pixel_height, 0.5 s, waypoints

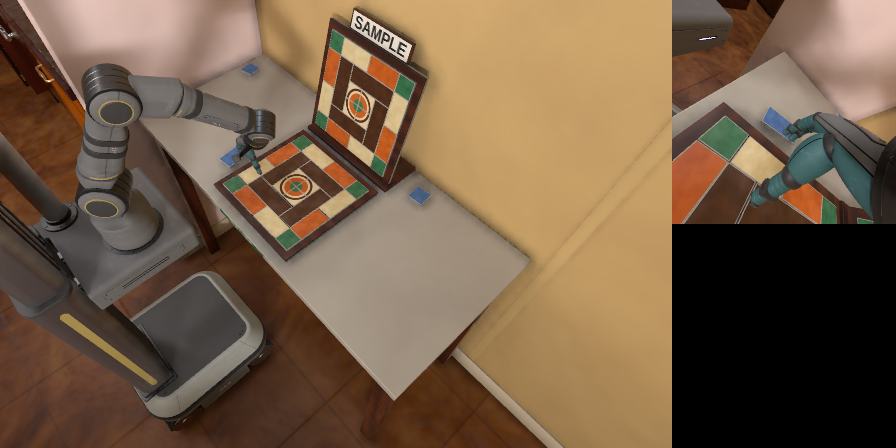R -228 888 802, 5 100 -5, -58 7 81, 81, tips 13 -8 104, 18 87 105, 4 87 106. Base. Camera 960, 1 83 56, 100 -1 0

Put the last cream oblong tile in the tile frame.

R239151121503526501500t500497499i500502500m500503500 B500500500
